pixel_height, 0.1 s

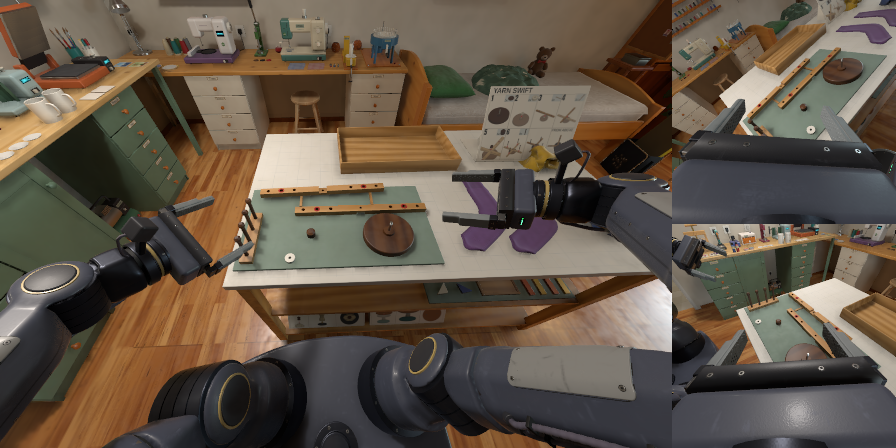R 239 317 327, -84 35 42, 43 -5 90, 110. L -216 348 276, 49 36 79, 67 43 -61, 110. Base. Camera 633, 0 78 62, 100 0 0

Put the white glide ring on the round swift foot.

R454195315500500500500 L227223285500500500500 B505480450
